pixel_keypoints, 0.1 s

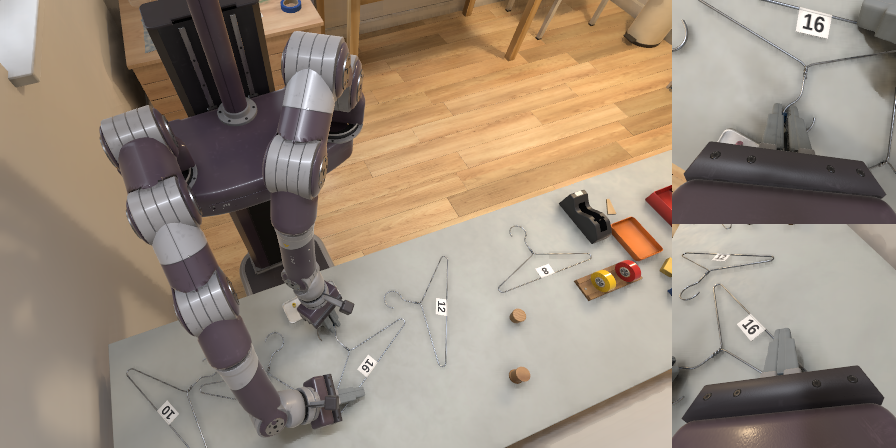R 48 388 839, 81 9 58, 26 83 -49, 0. L -10 251 917, 29 68 68, -64 66 -39, 9. Base. Camera 1739, -1 -51 -86

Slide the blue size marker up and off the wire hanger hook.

R476763511518741512520755512 L477612498491652503496641501 B500500500
